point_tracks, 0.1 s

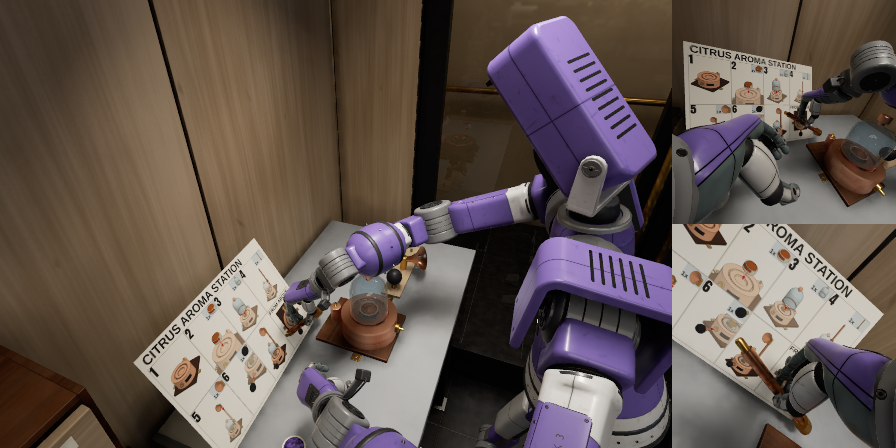R -84 243 1046, 7 80 59, -92 -17 34, 8, tips 15 36 124, 26 58 126, 7 58 125, -10 43 56. L -2 319 849, 40 22 89, 86 24 -44, 44, tips 15 -17 124, 24 -76 125, 6 -76 125, -10 -40 66. Base. Camera 1749, -5 -83 -55
0: (296.0, 285.1, 0.975)
1: (306.7, 320.3, 1.041)
2: (297.0, 317.6, 1.051)
3: (0.015, 0.036, 0.124)
4: (0.026, 0.058, 0.126)
5: (0.007, 0.058, 0.125)
6: (-0.010, 0.043, 0.056)
10: (307.6, 385.2, 0.742)
11: (347.9, 384.4, 0.835)
12: (320.9, 371.8, 0.864)
13: (0.015, -0.017, 0.124)
14: (0.024, -0.076, 0.125)
15: (0.006, -0.076, 0.125)
16: (-0.010, -0.040, 0.066)
base: (0.000, 0.000, 0.000)

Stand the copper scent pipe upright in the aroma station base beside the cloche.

0: (298.8, 276.1, 0.985)
1: (306.3, 313.8, 1.045)
2: (299.3, 311.8, 1.052)
3: (0.020, 0.055, 0.117)
4: (0.022, 0.044, 0.120)
5: (0.005, 0.050, 0.121)
6: (-0.010, 0.042, 0.056)
10: (307.7, 385.2, 0.742)
11: (348.0, 384.3, 0.835)
12: (320.9, 371.7, 0.864)
16: (-0.010, -0.041, 0.065)
